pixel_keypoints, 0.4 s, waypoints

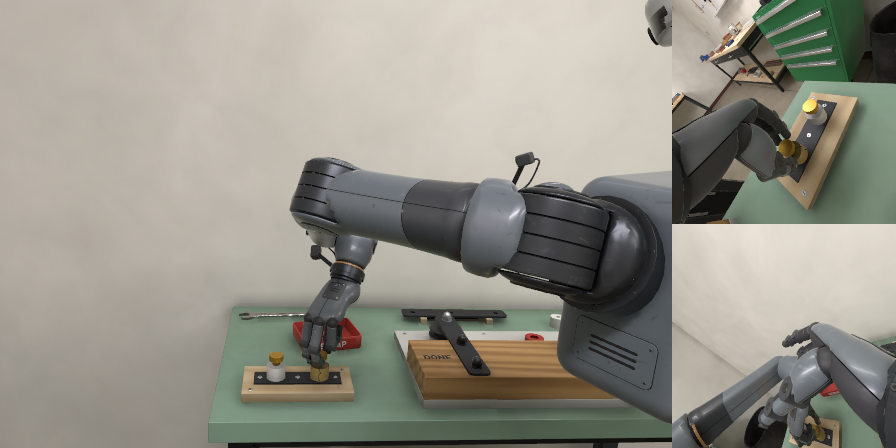R 140 -37 1033, -98 16 -14, -18 -25 95, 71, tips 17 -13 122, 29 105 124, 6 44 75, -13 40 67. L -27 234 1092, -4 96 27, 45 -22 87, 30, tips 17 -23 123, 26 -70 124, 6 -70 124, -13 -40 67. Base. Camera 571, 5 -97 -25

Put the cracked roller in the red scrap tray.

R644452499t500500500i500501500m500500500r500500500 L487598501496687487475691513t500494500i500506500m500506500r500499499 B500500501
